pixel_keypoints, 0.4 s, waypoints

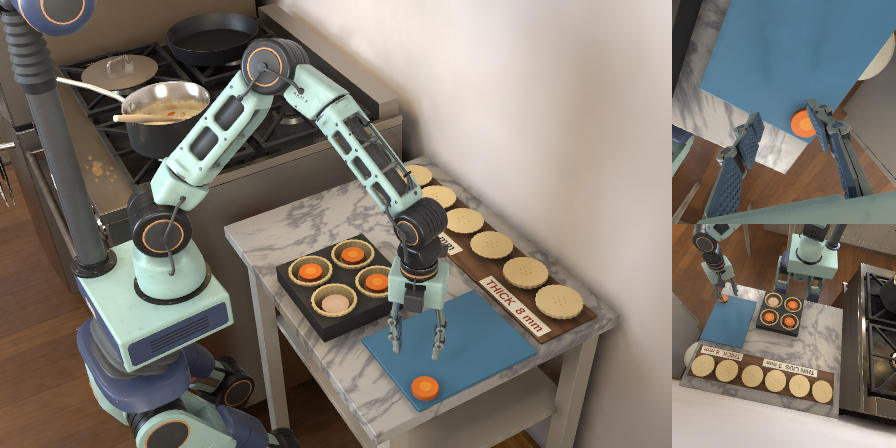R 148 219 1429, 4 79 62, 96 14 -24, 58. Base. Camera 1941, -4 -79 -62

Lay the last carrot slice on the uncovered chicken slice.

R591644481567708482610720482 B500500500
